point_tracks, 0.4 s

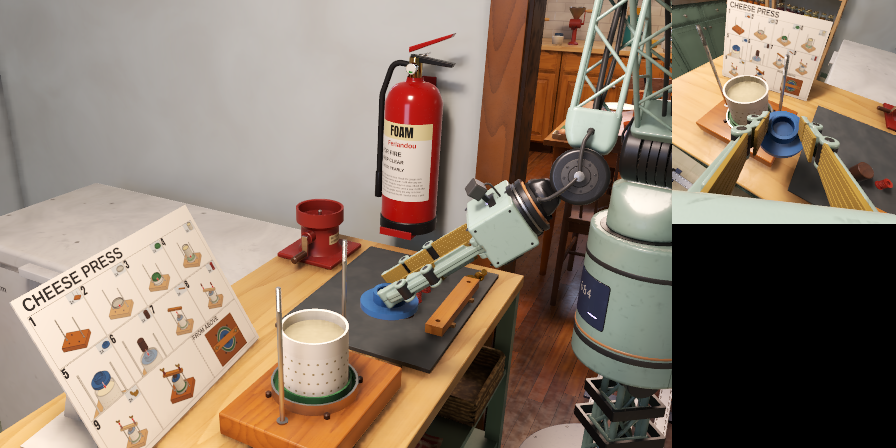R 102 101 1118, -79 51 35, 16 -37 91, 55. Base. Camera 1582, 1 -93 -38
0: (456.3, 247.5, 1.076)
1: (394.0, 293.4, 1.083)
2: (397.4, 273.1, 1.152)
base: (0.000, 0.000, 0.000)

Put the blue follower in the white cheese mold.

0: (430.2, 237.8, 1.027)
1: (371.4, 292.3, 1.015)
2: (365.2, 273.4, 1.075)
